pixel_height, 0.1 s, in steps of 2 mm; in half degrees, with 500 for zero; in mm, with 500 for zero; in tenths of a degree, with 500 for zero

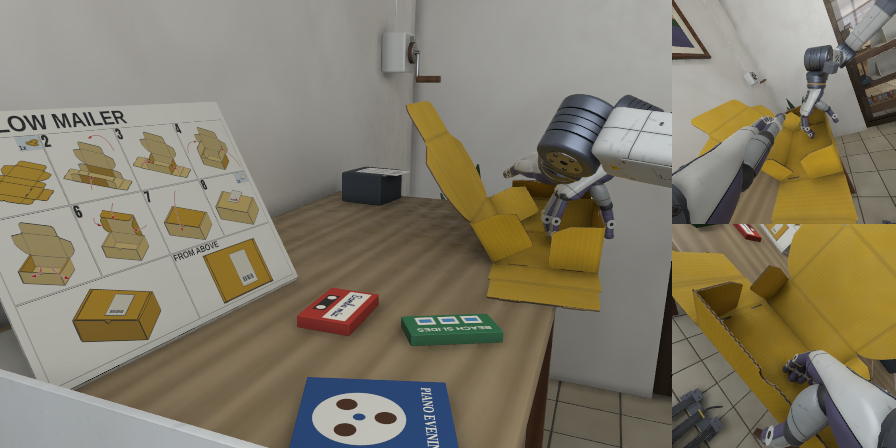R 451 276 1046, 14 99 -2, -99 14 9, 78, tips 15 0 125, 21 98 125, 4 90 125, -13 93 121, -28 94 108. L 323 188 836, 20 89 41, 2 42 -91, 30, tips 56 -104 75, 27 -143 97, 4 -153 102, -18 -145 97, -39 -121 88. Base. Camera 1079, 0 24 97, 100 0 0

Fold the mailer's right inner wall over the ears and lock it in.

R580239397500500497504t501501500i499502500m500504501r500496500l500497501 L536227433496504473499t500500500i500500500m500501500r500500500l500501500
